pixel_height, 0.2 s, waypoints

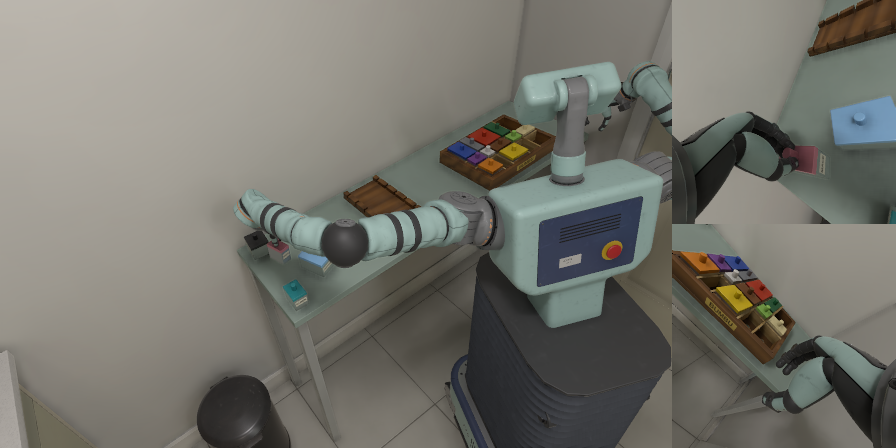R 690 834 1234, 0 100 0, -58 0 82, 36, tips 13 15 104, 20 64 106, 5 63 106. L -276 863 881, 1 99 -12, 8 -12 -99, 7, tips 13 -31 103, 20 -51 105, 5 -49 104. Base. Camera 978, -9 68 73, 99 13 0

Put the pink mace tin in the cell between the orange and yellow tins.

R593124143500500500499t500500500i500500499m500500500 L285227146501502499493t501491497i499505498m501503498 B500500500
